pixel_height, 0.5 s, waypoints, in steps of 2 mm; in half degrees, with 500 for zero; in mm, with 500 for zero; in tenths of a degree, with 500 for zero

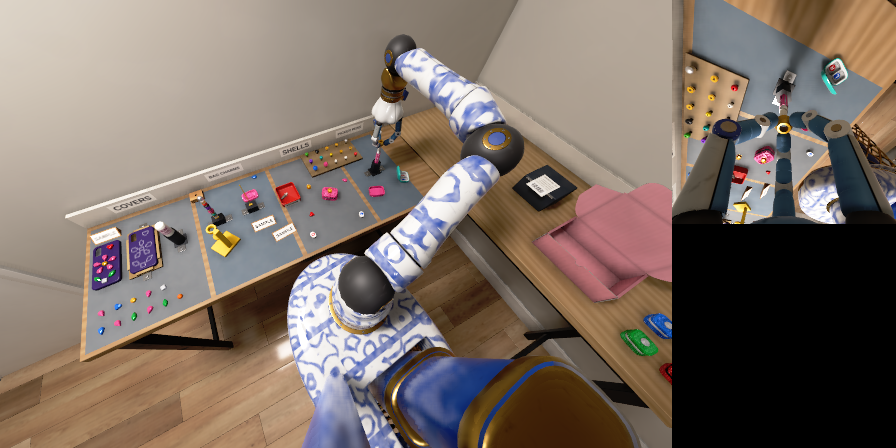R 152 515 615, 0 100 0, 36 0 -93, 17, tips 0 -16 146, 14 8 146, -15 8 146. Base. Camera 1511, 0 87 50, 100 0 0

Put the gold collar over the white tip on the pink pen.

R379146485500500501485t500505498i493497496m507496497 B500500500
